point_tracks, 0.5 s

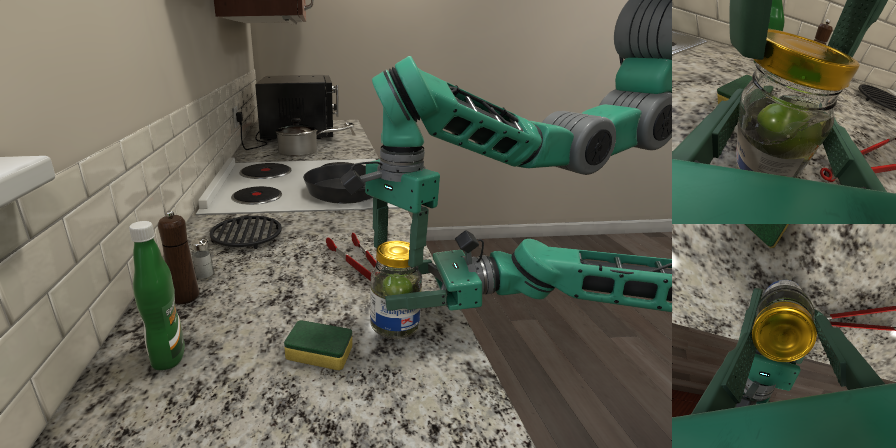R 98 44 690, 1 92 40, -59 -31 75, 70. L 86 105 718, -99 13 4, -1 -40 92, 83. Base. Camera 459, -2 -92 -40
0: (399.8, 178.6, 0.642)
1: (416.8, 261.4, 0.656)
2: (377.8, 241.0, 0.723)
10: (459.2, 276.9, 0.713)
11: (383.2, 270.6, 0.765)
12: (390.9, 303.6, 0.671)
base: (0.000, 0.000, 0.000)

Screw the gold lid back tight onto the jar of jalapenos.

0: (399.8, 180.3, 0.644)
1: (413.3, 260.9, 0.664)
2: (381.0, 244.0, 0.720)
10: (459.3, 276.8, 0.713)
11: (383.8, 272.9, 0.758)
12: (390.3, 300.4, 0.679)
